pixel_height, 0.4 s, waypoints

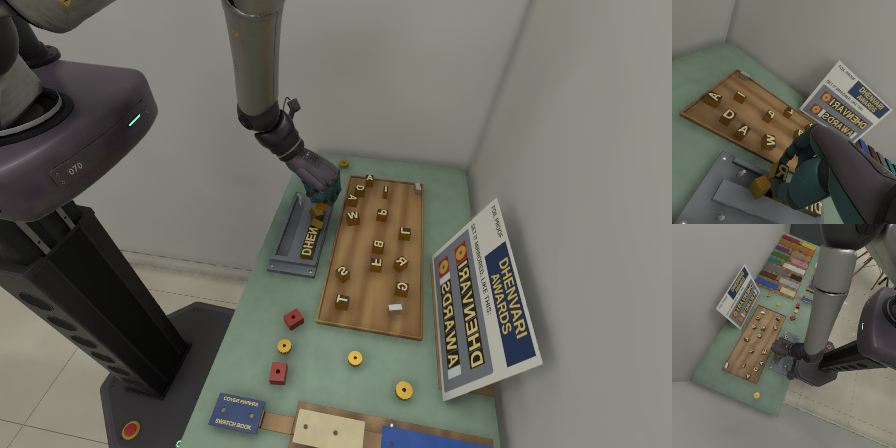R -25 529 566, 0 100 0, 96 0 -28, 11, tips 15 28 124, 16 64 125, 7 44 65, -10 41 58, -22 41 53. Base. Camera 610, 1 73 68, 100 -1 0

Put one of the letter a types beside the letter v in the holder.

R318200066500488500489t500507499i501493498m500500500r500502499l500500500 B500500500
